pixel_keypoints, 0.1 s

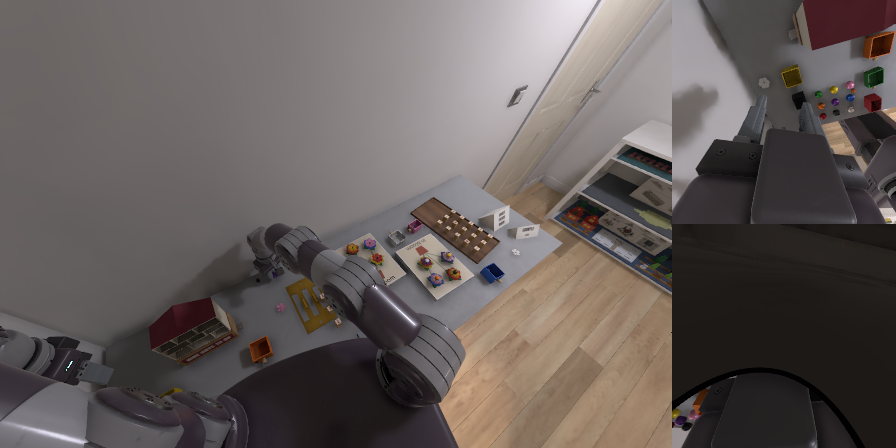R -242 193 938, 1 65 76, 62 -60 51, 29. L -500 309 489, 0 64 77, 100 -1 2, 48. Base. Head -17 50. Camera 866, 0 -64 -76

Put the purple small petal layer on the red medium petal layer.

R431537465434570472441560466 L198708499272724500238725500 B500500500 E501500
